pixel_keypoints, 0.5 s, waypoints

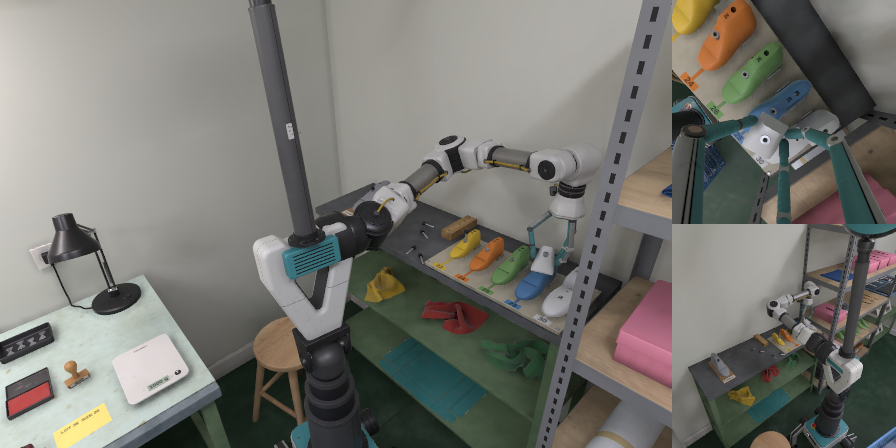R 601 97 1150, 8 85 51, 87 20 -46, 33, tips 0 -51 199, 6 4 200, -8 5 200. Base. Camera 813, -9 -87 -49

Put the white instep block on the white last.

R750538469732589471747598468t500508500i498497499m504493497 B500500500
